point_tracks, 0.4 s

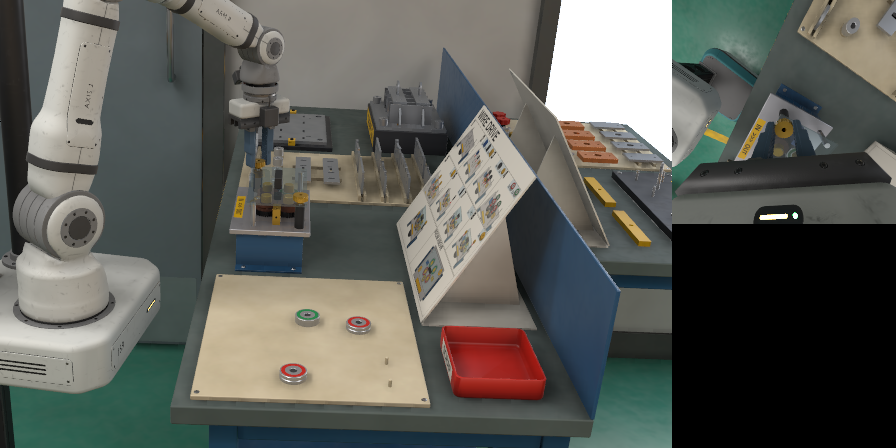R -152 -127 1727, -5 92 38, 80 -19 57, 25. Base. Camera 685, 6 -92 -38
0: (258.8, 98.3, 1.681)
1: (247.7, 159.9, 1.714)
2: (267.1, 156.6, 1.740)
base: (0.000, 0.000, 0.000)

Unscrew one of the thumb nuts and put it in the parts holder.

0: (259.2, 98.5, 1.682)
1: (257.5, 160.0, 1.718)
2: (257.6, 156.8, 1.736)
